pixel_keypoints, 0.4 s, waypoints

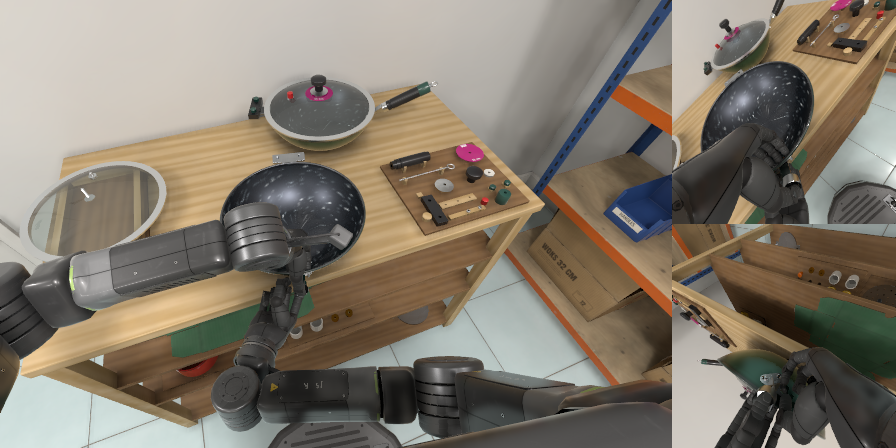R -86 98 633, 14 -96 24, 12 26 96, 2, tips 13 35 105, 23 60 108, 6 44 76, -9 41 68, -21 40 61. L -62 98 609, 10 77 63, 0 64 -77, 43, tips 15 -17 124, 21 -77 125, 4 -72 125, -12 -72 122, -27 -71 109. Base. Head -10 52. Camera 631, 0 -61 -79

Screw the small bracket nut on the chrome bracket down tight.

R443673500453574496456576504t504498501i495502500m500499499r500499498l500499499 L453505501464594510467564492t500488498i500505500m500503500r500502500l500500500 B500500500
